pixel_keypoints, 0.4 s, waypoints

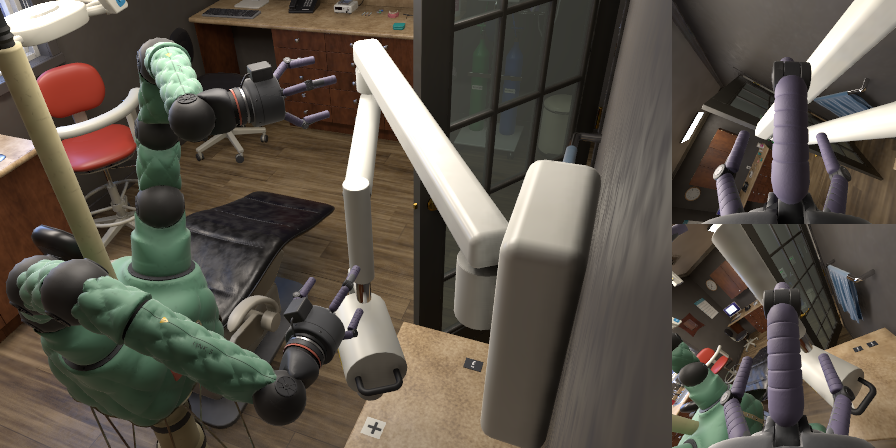R 13 108 1022, 38 -58 72, 92 18 -35, 102. L -17 -249 1052, 92 -30 26, 38 86 -35, 102. Camera 2199, -8 -79 -60

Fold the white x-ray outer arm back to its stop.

done
